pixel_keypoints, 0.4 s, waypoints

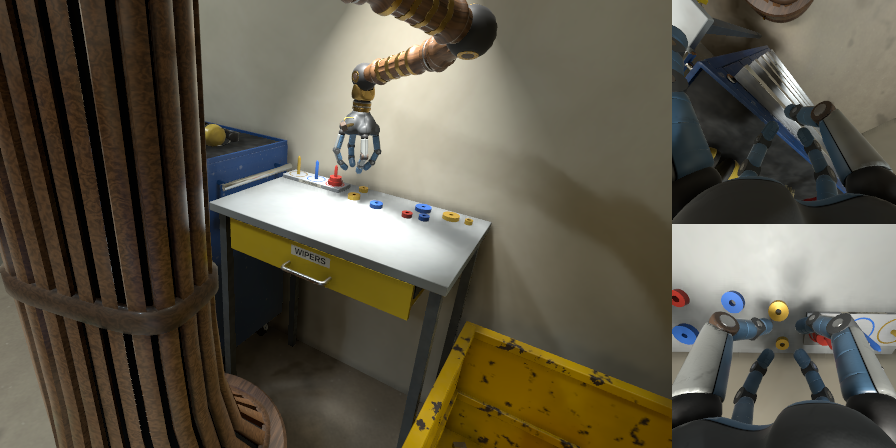R 67 -199 1352, -8 91 41, -25 -42 87, 52, tips 0 -36 179, 36 0 179, 0 36 179, -36 0 179. L -579 -273 1239, -8 91 41, -42 34 -84, 20, tips 0 14 179, 140 0 161, 0 -26 179, -45 0 179. Base. Camera 1342, 8 -91 -41

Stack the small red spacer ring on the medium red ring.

R562387438564449437551436444t500500500i500500500m500501500r500500500 L309308500t500500500i500500500m500500500r500500501 B500500500
